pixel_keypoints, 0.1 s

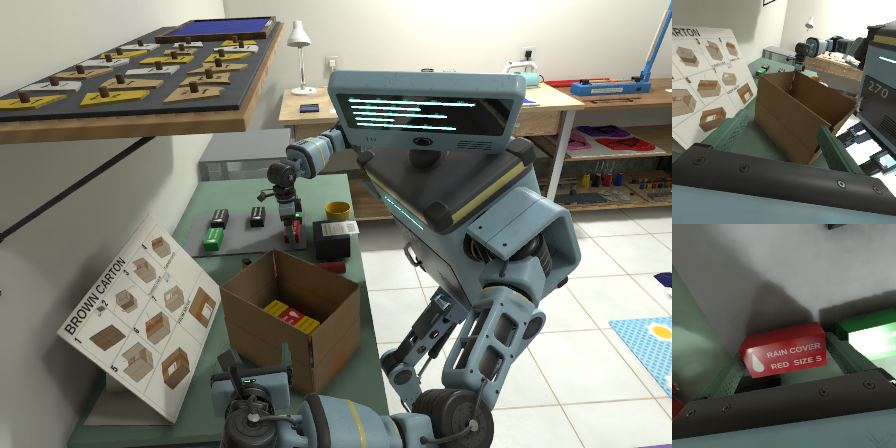R -146 24 1477, 12 85 51, -3 -51 86, 106. L -142 228 757, -13 -28 95, 99 -10 11, 95. Base. Camera 802, -4 -86 -51

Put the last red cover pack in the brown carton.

R450463500455523503457496497 L415762500 B500500500
